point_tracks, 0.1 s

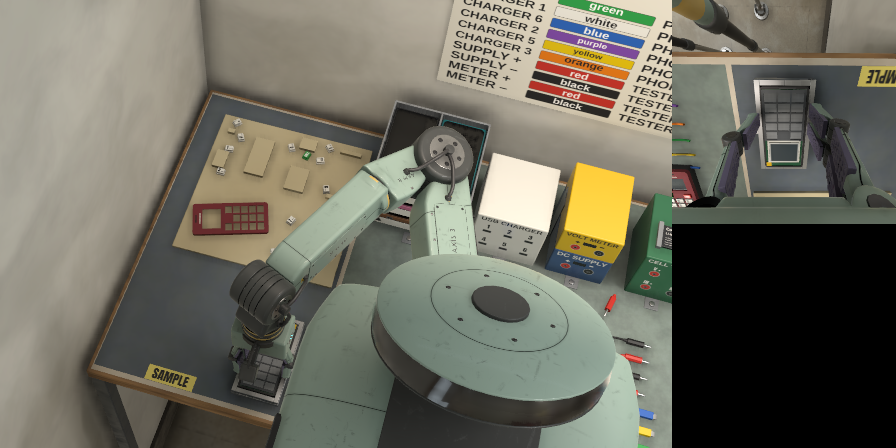R -114 219 1588, -5 51 86, -96 -26 9, 62. Base. Camera 1525, 5 -51 -86
0: (262.4, 329.7, 1.485)
1: (287.7, 368.6, 1.584)
2: (238.3, 354.7, 1.592)
base: (0.000, 0.000, 0.000)

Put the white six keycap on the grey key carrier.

0: (267.1, 311.8, 1.480)
1: (280.0, 348.4, 1.581)
2: (254.7, 341.4, 1.585)
